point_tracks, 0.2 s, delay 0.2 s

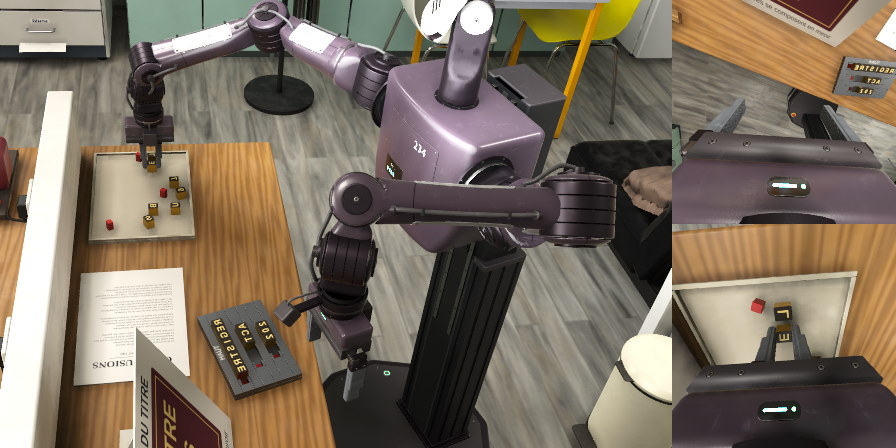R -451 -151 1950, -10 76 64, 97 -6 22, 21. L -6 202 1169, -10 76 64, -45 -61 65, 110. Base. Camera 2029, 10 -76 -64
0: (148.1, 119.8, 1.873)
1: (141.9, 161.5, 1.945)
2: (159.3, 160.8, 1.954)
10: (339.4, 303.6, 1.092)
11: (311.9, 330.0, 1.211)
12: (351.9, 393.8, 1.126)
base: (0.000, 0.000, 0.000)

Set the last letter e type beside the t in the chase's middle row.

0: (147.5, 115.1, 1.864)
1: (145.8, 157.0, 1.939)
2: (154.3, 156.7, 1.943)
10: (339.4, 303.7, 1.092)
11: (311.9, 330.0, 1.211)
12: (351.8, 393.9, 1.126)
